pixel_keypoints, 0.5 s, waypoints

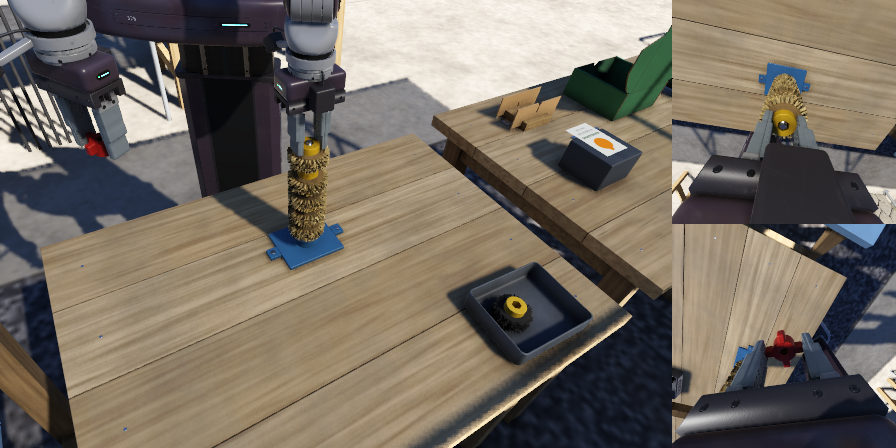R -319 -114 592, -7 70 71, -90 -35 26, 49. L -44 -132 707, -6 70 71, -85 33 -40, 33. Base. Camera 1414, 7 -70 -71

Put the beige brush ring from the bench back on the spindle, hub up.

R234245500282385502249365498 L475283513451394503493377518 B500500500
